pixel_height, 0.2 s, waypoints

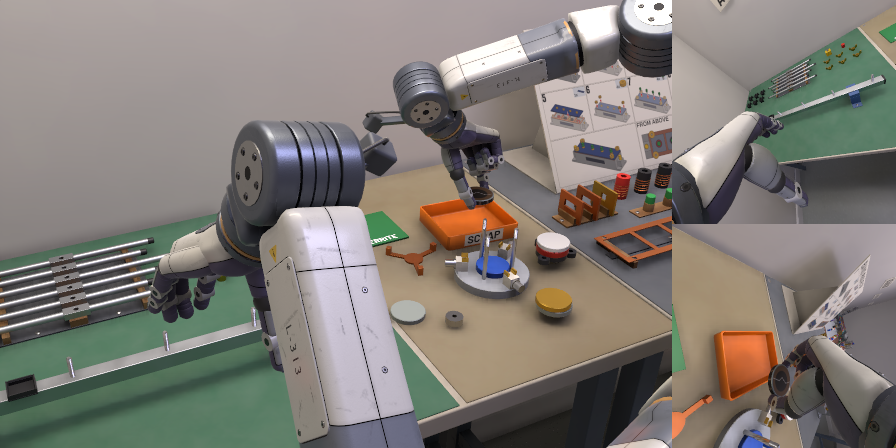R 222 575 1085, 34 92 -20, 48 1 88, 30, tips 15 15 124, 15 76 125, 7 44 66, -10 41 59, -22 41 53. L -91 424 545, 0 100 0, 72 0 -70, 96, tips 15 12 123, 21 -106 124, 4 -106 125, -13 -107 122, -28 -104 102. Base. Camera 665, 0 50 86, 100 1 0

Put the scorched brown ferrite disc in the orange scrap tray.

R470195065501511500485t501506499i501494499m500500500r500500500l500500500 L235327241 B500500500
